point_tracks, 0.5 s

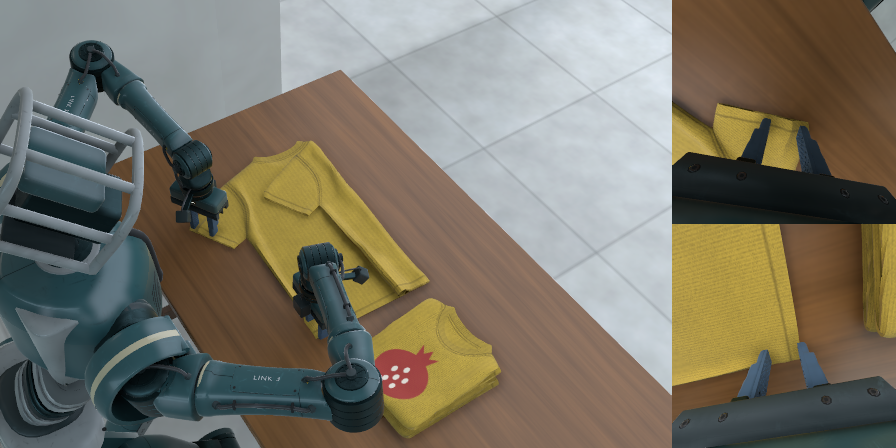R -37 197 1535, -3 63 78, 53 67 -52, 37. L -284 5 1679, -3 62 78, -90 -36 25, 36. Base. Camera 2132, 4 -63 -78
0: (316.9, 288.8, 1.441)
1: (308.7, 312.6, 1.550)
2: (323.5, 333.9, 1.520)
10: (196.7, 188.5, 1.585)
11: (191.8, 220.5, 1.686)
12: (214.1, 229.8, 1.672)
base: (0.000, 0.000, 0.000)

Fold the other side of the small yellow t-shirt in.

0: (315.5, 287.5, 1.447)
1: (308.8, 313.8, 1.551)
2: (320.3, 330.2, 1.529)
10: (199.4, 190.4, 1.587)
11: (196.5, 223.5, 1.686)
12: (213.8, 230.7, 1.675)
